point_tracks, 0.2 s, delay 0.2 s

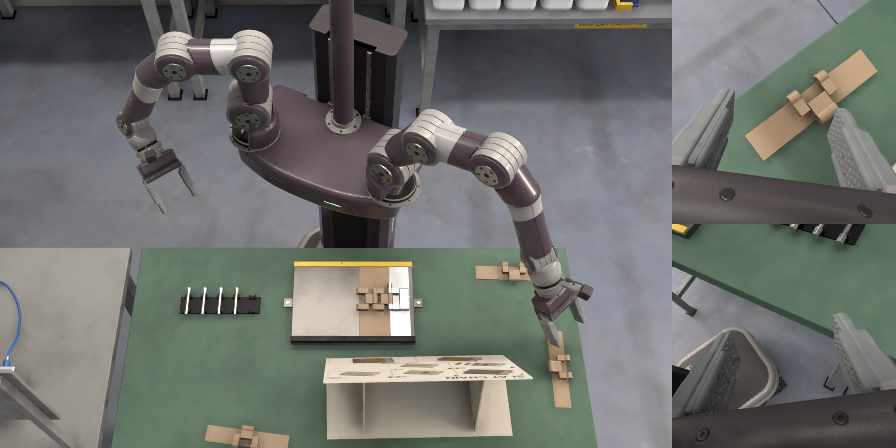R -399 -61 1977, 45 86 22, -82 50 -29, 77. L 531 241 1798, 41 79 46, -74 58 -33, 77. Base. Camera 1775, -2 -51 -86
0: (153.1, 157.1, 1.951)
1: (193.7, 189.6, 1.991)
2: (160.3, 208.6, 1.963)
10: (551.1, 289.0, 1.743)
11: (552.5, 341.5, 1.782)
12: (579.6, 315.0, 1.814)
base: (0.000, 0.000, 0.000)

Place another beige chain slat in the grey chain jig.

0: (153.2, 157.2, 1.951)
1: (193.8, 189.7, 1.991)
2: (160.4, 208.6, 1.963)
10: (549.9, 299.2, 1.732)
11: (556.3, 350.0, 1.774)
12: (577.7, 319.0, 1.812)
base: (0.000, 0.000, -0.001)
